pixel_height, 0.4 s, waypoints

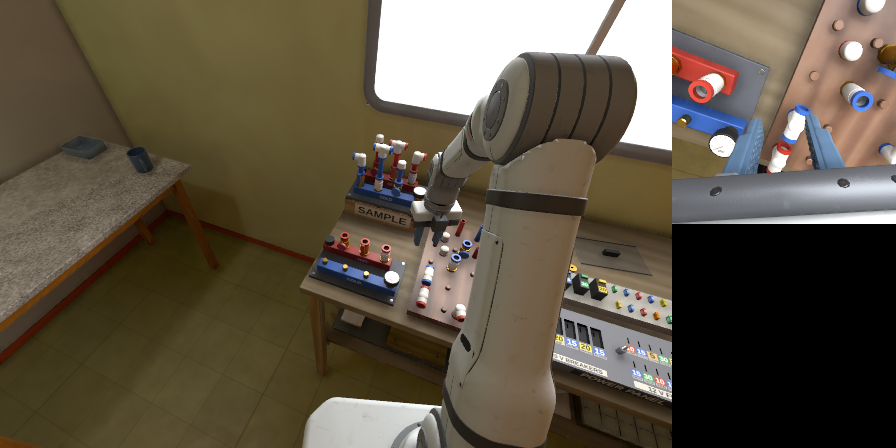R 239 614 537, -1 100 -1, 100 1 8, 39. Base. Camera 743, 0 72 70, 100 0 0

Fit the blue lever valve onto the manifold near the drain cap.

R490253116500540500500 B500500500
